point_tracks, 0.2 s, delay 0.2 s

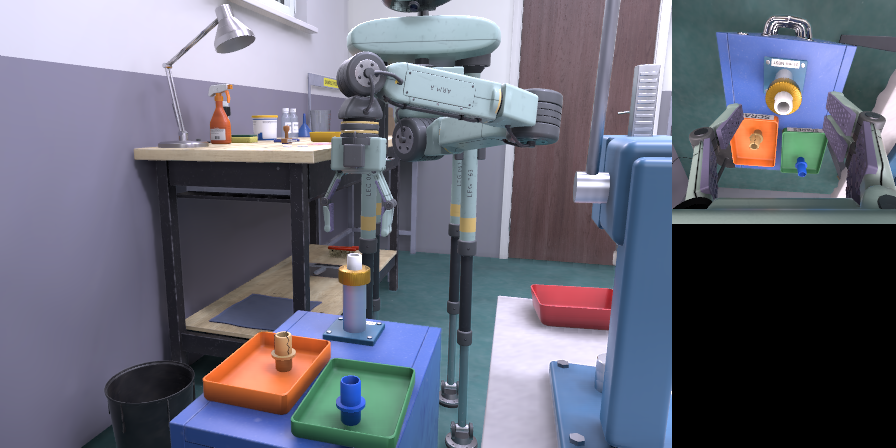R 36 3 856, -2 99 14, 97 5 -25, 85. Camera 363, -1 -98 -20
0: (358.0, 153.3, 0.839)
1: (326.2, 223.1, 0.869)
2: (387.0, 226.5, 0.843)

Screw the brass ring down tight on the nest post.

0: (366.8, 131.7, 0.877)
1: (333.2, 199.2, 0.891)
2: (392.6, 202.3, 0.866)
